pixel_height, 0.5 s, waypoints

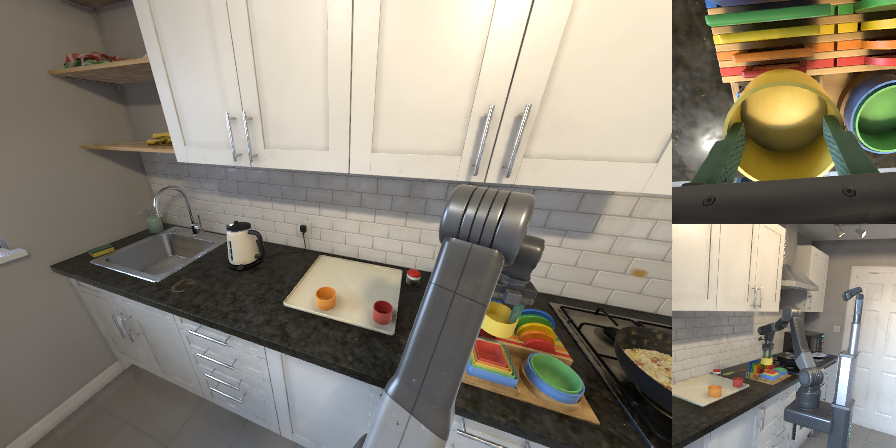R 482 516 503, 0 100 1, 94 0 -33, 66. Base. Camera 691, 0 40 92, 100 0 0

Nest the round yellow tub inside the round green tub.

R556348140499500499503 B500500500
